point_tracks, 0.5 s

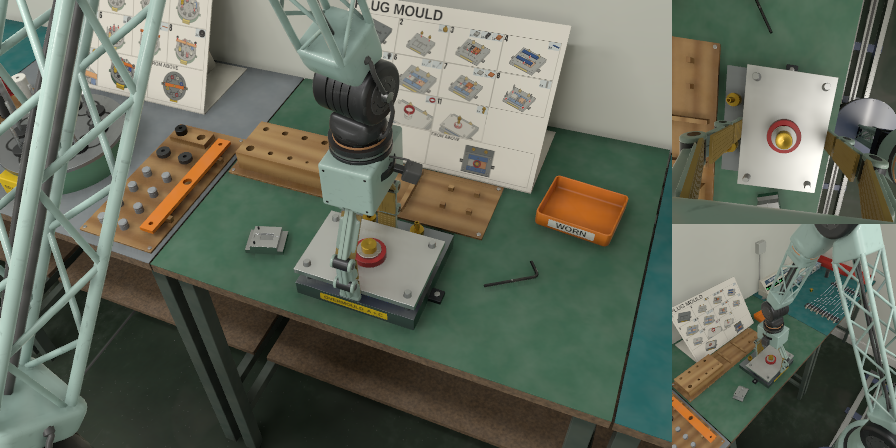R 56 55 1111, 9 69 72, -43 68 -60, 143. Base. Camera 1672, -9 -69 -72
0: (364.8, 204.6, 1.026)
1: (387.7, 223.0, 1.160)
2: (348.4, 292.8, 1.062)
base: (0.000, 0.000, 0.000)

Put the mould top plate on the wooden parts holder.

0: (354.1, 175.9, 1.014)
1: (376.9, 200.7, 1.145)
2: (339.6, 263.1, 1.055)
